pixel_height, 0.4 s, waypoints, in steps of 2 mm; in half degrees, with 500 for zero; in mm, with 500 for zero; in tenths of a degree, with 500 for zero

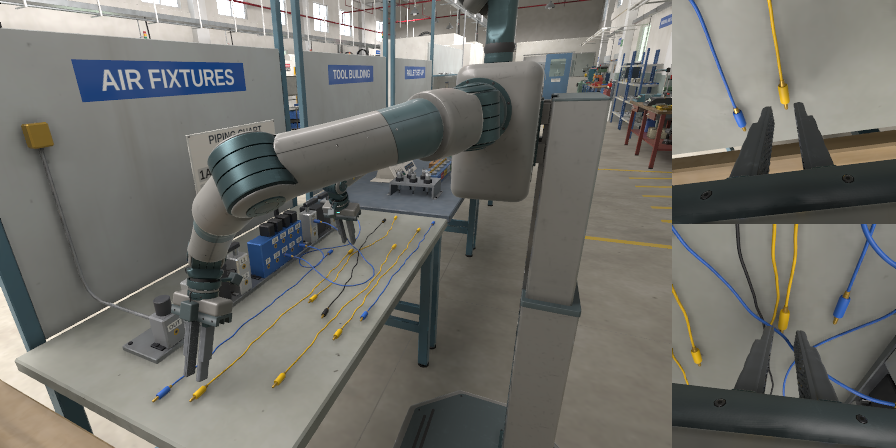R 21 569 1345, 16 94 30, -89 0 45, 26. L -328 569 658, -15 94 -30, 89 0 -46, 26. Base. Camera 1448, -2 35 94, 100 5 0

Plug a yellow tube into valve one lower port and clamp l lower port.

R349248421500500500500 L200384420 B500500500
